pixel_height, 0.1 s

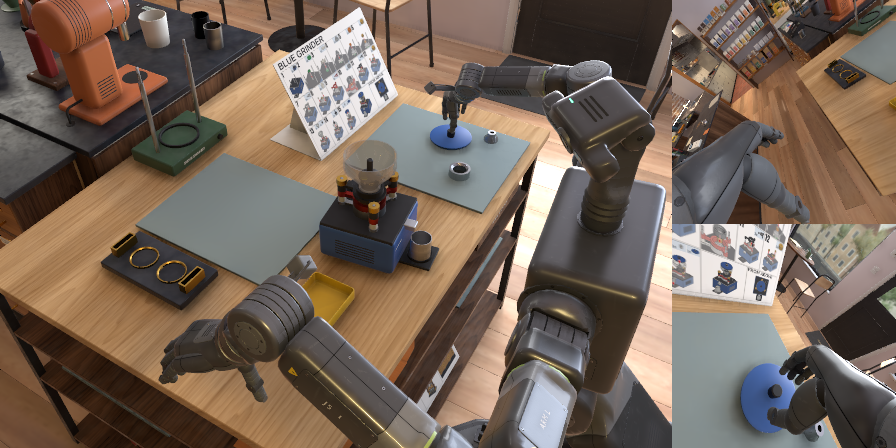R 302 1064 1574, 0 100 0, -8 0 100, 50, tips 15 14 124, 21 79 126, 3 80 125, -12 78 122, -29 80 110. L -168 733 498, 0 100 0, 90 0 -44, 96, tips 15 12 123, 21 -106 124, 4 -106 125, -13 -107 122, -28 -104 102. Base. Camera 1142, -2 68 73, 100 2 0

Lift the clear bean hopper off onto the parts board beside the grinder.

R443120108500490500530t500483500i500517500m500517500r500519500l502514497 L221377409500500500500 B500500500
